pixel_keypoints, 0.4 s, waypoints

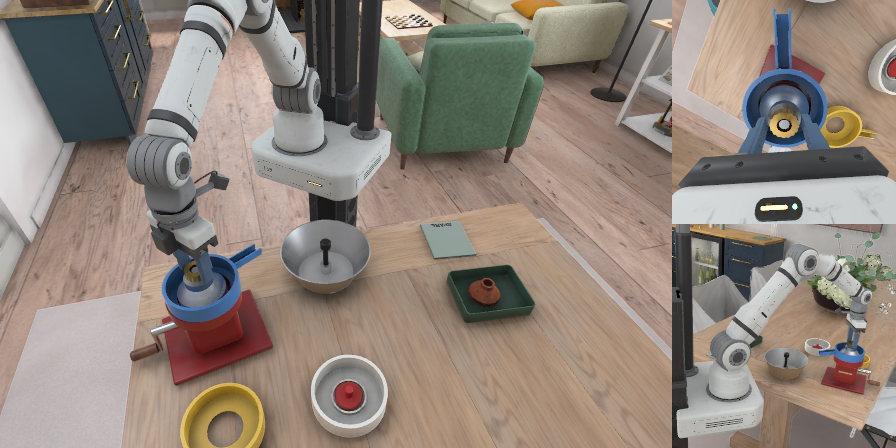R -252 80 742, 0 75 66, 82 38 -43, 49. Base. Camera 756, 0 -75 -66

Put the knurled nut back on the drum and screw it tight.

R343489500355563484363567516 B500500500
